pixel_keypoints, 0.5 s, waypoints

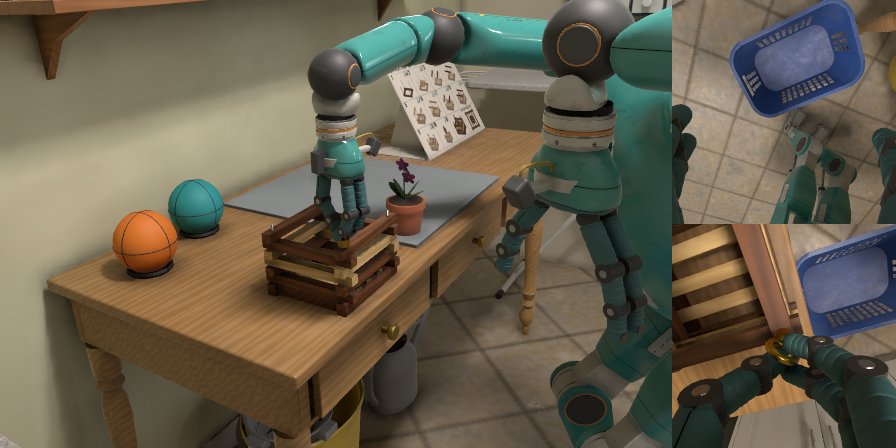R 7 7 920, 4 92 40, 68 27 -68, 0, tips 0 -5 145, 12 7 147, -12 4 146. L 220 62 586, 5 92 39, -50 -32 81, 126, tips 0 75 145, 12 -74 147, -12 -74 147. Base. Camera 514, -5 -92 -39

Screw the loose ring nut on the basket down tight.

R499393507505500509500507505t500505498i500494498m500497499 L734420501 B501499500
